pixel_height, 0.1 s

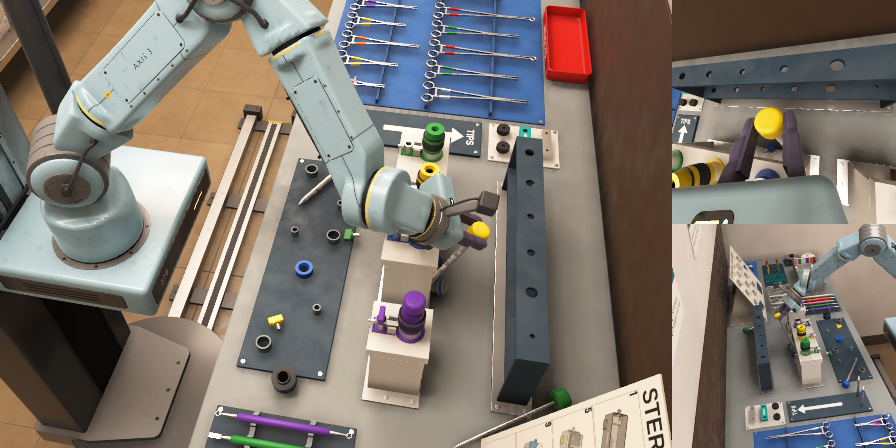R 204 747 580, 79 61 12, 6 11 -99, 28. Base. Camera 917, 0 77 63, 100 0 0

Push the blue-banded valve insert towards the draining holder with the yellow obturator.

R481240170500500500472 B500500500
